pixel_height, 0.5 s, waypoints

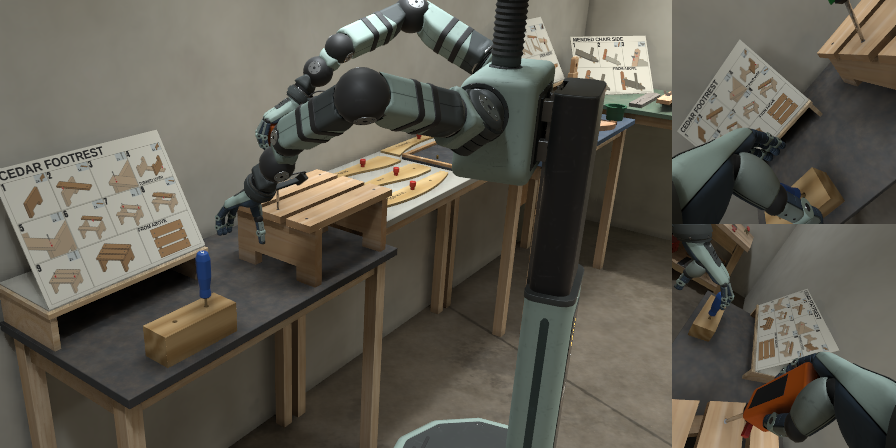R -130 503 1690, -2 100 -5, -96 -4 -26, 35, tips 6 14 103, 20 61 105, 4 64 105, -10 67 102. L -181 613 1425, -1 100 0, 84 1 -55, 80, tips 12 7 104, 18 -85 105, 4 -86 105, -11 -86 102. Base. Camera 832, 1 38 92, 100 -2 0

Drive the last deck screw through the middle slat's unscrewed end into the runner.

R276149321501503499485t510540485i498479493m499488497r500494499 L242233217500500500501t500500500i500499501m500500500r500500500 B500500500
